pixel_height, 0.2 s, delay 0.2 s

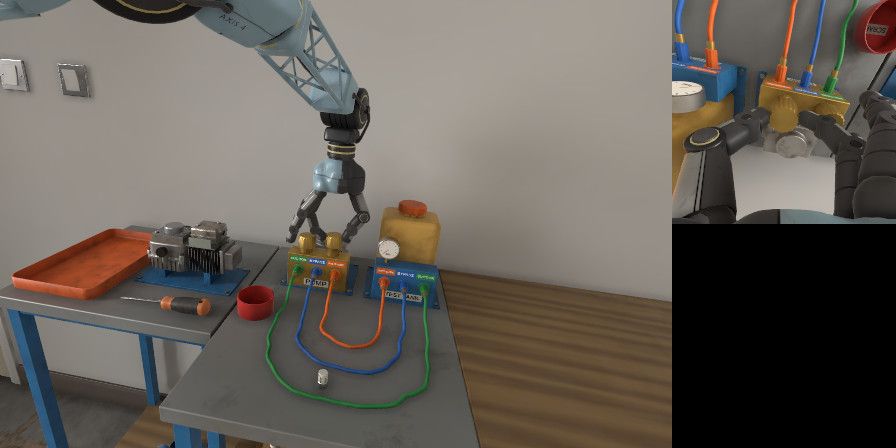R 21 309 758, 0 100 1, -100 0 0, 33, tips 0 -29 175, 30 96 175, 0 27 177, -30 97 176. Camera 457, 3 35 94, 100 -8 0

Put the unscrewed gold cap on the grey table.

R333232149499420499485t500524491i500498501m500463483r500499500
